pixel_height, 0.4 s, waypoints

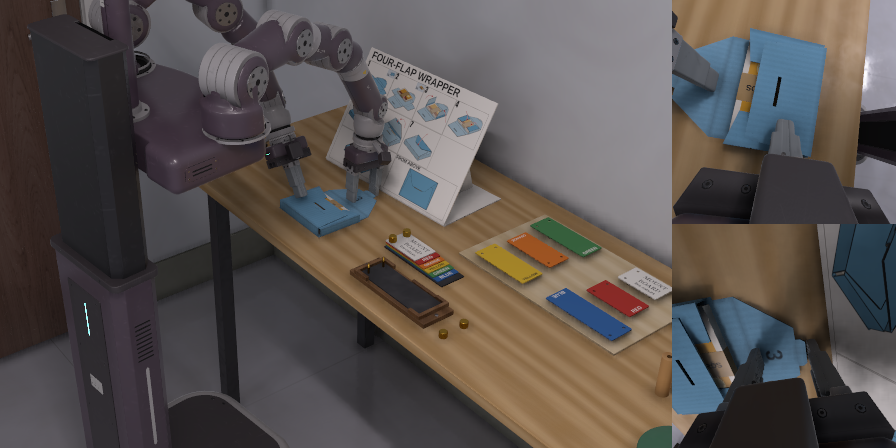R 67 1297 2224, -7 100 -5, 80 8 59, 56. L -80 1271 2183, 32 85 -42, -80 0 -60, 0. Base. Camera 1312, 0 53 85, 100 0 0

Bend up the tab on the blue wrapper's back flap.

R360191020508500488500 L299193036500500501500 B500500500
